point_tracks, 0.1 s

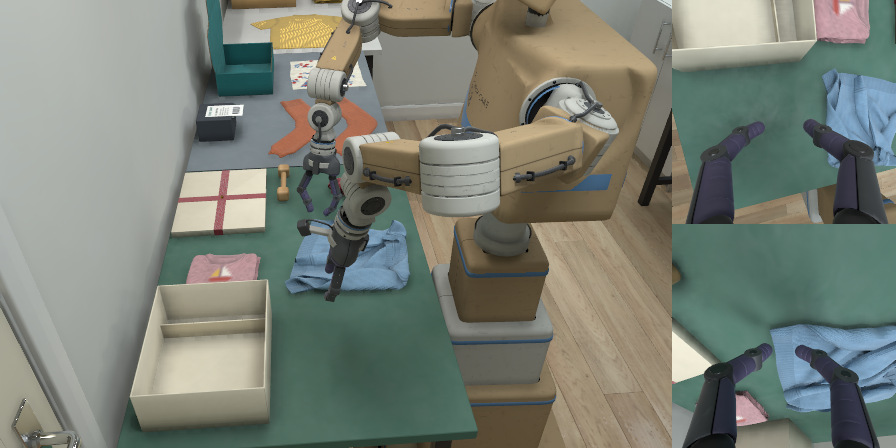R -43 -39 1448, -7 90 42, 93 21 -30, 26, tips 0 -22 146, 0 21 147. L -12 104 1076, -25 66 71, 2 -72 69, 45, tips 0 31 146, 0 -31 147. Base. Camera 1694, -1 -80 -60
0: (320.7, 161.7, 1.397)
1: (309.2, 205.5, 1.455)
2: (326.3, 209.4, 1.441)
3: (0.000, -0.022, 0.146)
4: (0.000, 0.021, 0.147)
10: (345.5, 237.4, 0.991)
11: (329.1, 265.8, 1.098)
12: (328.0, 293.6, 1.053)
13: (0.000, 0.031, 0.146)
14: (0.000, -0.031, 0.147)
base: (0.000, 0.000, 0.000)

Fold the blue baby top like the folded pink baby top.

0: (319.6, 163.6, 1.402)
1: (309.3, 208.1, 1.457)
2: (327.4, 210.3, 1.448)
10: (345.5, 237.6, 0.991)
11: (329.1, 265.8, 1.098)
12: (328.0, 293.8, 1.053)
